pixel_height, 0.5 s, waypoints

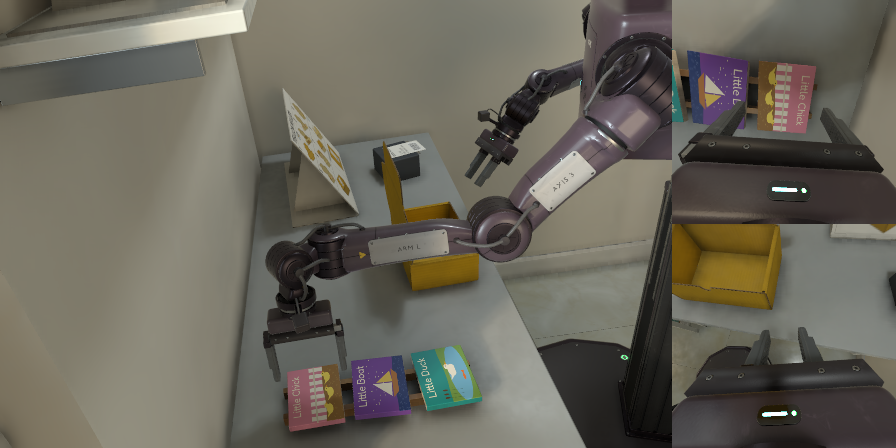R 274 744 1305, -61 76 -20, -32 0 95, 40. L -146 756 705, 2 98 -21, -99 0 -10, 110. Base. Camera 850, -7 54 84, 99 13 0

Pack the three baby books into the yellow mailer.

R474177106 L312388039 B500500500
